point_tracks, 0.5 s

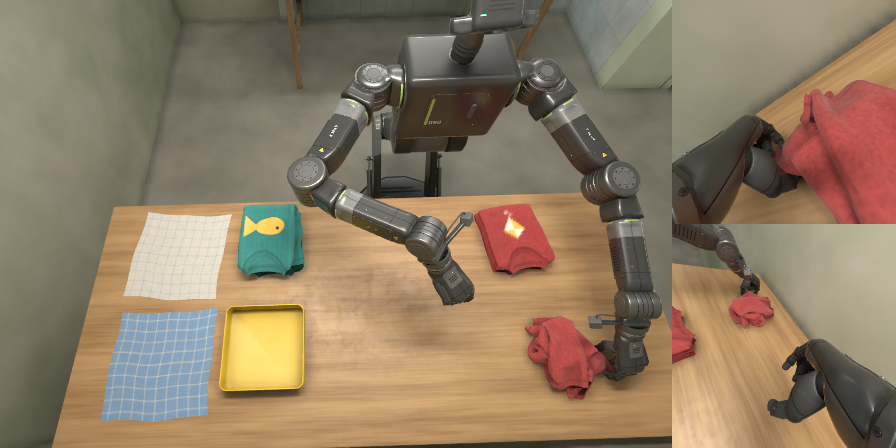R 290 157 896, 15 32 94, 60 72 -34, 33, tips 15 14 125, 15 79 125, 6 44 74, -10 41 66, -21 39 60. L 727 379 983, 2 48 88, -17 -86 48, 25, tips 15 -19 124, 16 -73 125, 7 -44 73, -10 -40 65, -22 -39 58. Base. Camera 1074, -1 -42 -91
0: (460.4, 277.6, 0.784)
1: (444.3, 278.1, 0.905)
2: (459.4, 294.6, 0.888)
3: (0.015, 0.014, 0.125)
4: (0.015, 0.079, 0.125)
5: (0.006, 0.044, 0.074)
6: (-0.010, 0.041, 0.066)
7: (-0.021, 0.039, 0.060)
10: (632.9, 355.0, 0.878)
11: (597.5, 353.7, 0.994)
12: (606.2, 370.9, 0.972)
13: (0.015, -0.019, 0.124)
14: (0.016, -0.073, 0.125)
15: (0.007, -0.044, 0.073)
16: (-0.010, -0.040, 0.065)
17: (-0.022, -0.039, 0.058)
base: (0.000, 0.000, 0.000)

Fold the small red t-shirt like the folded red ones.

0: (460.6, 277.9, 0.784)
1: (444.4, 278.2, 0.906)
2: (459.5, 294.8, 0.888)
10: (632.8, 355.1, 0.878)
11: (597.3, 353.6, 0.995)
12: (606.3, 371.5, 0.972)
13: (0.015, -0.017, 0.124)
14: (0.015, -0.075, 0.125)
15: (0.007, -0.044, 0.074)
16: (-0.010, -0.041, 0.066)
17: (-0.021, -0.039, 0.059)
